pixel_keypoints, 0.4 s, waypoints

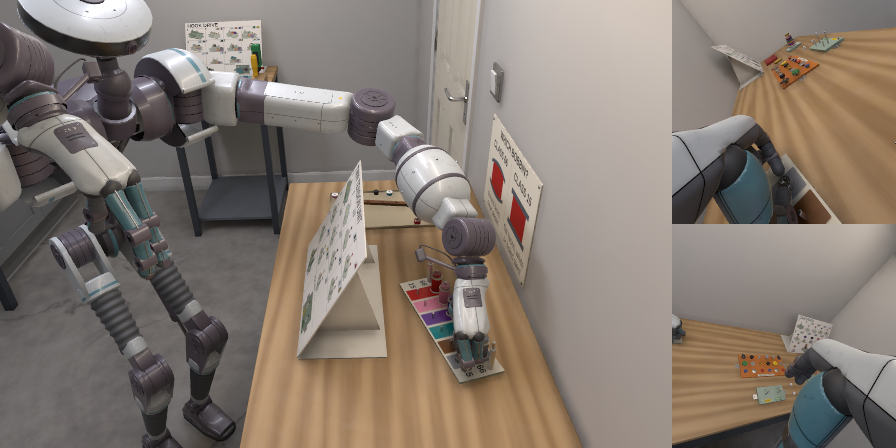R -278 21 693, 5 84 53, 77 31 -56, 119, tips 21 -14 152, 30 130 154, 6 130 155. L 263 278 1095, 5 87 48, -1 -48 88, 8, tips 24 -38 133, 27 -78 135, 9 -54 89. Base. Camera 1643, -4 -85 -53

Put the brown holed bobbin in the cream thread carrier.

Ri500500500m500500500 L630606490625670488627681493t500500500i500500500m500500502 B500500500
